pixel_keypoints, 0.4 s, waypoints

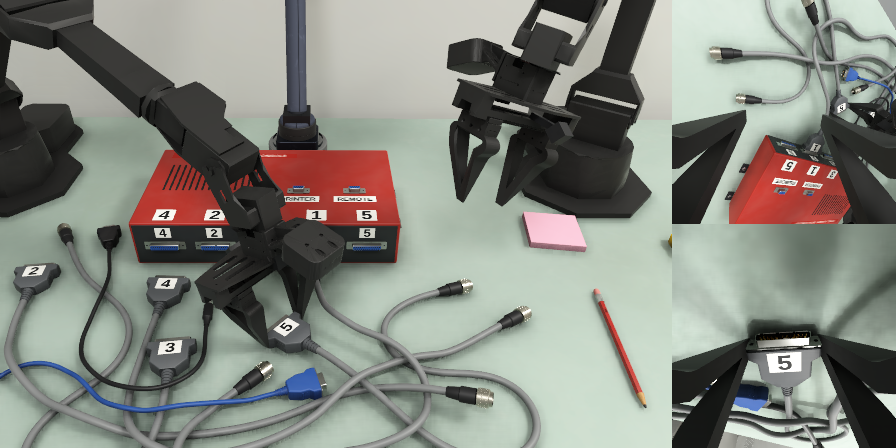R -62 117 628, 20 88 42, 65 -45 62, 52. L 156 -35 580, -31 87 39, -83 -5 -56, 59. Camera 480, 1 -81 -59

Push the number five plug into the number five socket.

R418507495424668500465619495 L689283517611436492659455497
